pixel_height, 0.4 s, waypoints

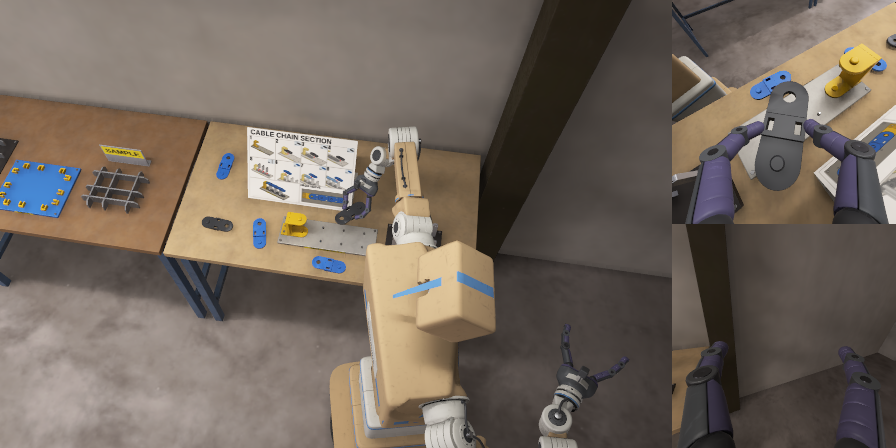R 628 1365 425, 60 7 80, 80 -8 -59, 126, tips 0 -74 146, 0 74 147. L 33 1743 1048, -47 73 -50, -73 0 68, 44, tips 0 30 145, 0 -30 145. Base. Camera 1895, -1 87 50, 100 1 0

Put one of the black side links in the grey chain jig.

R594344530500500500500 L331222093499556502485t500464485i500547476 B500500500
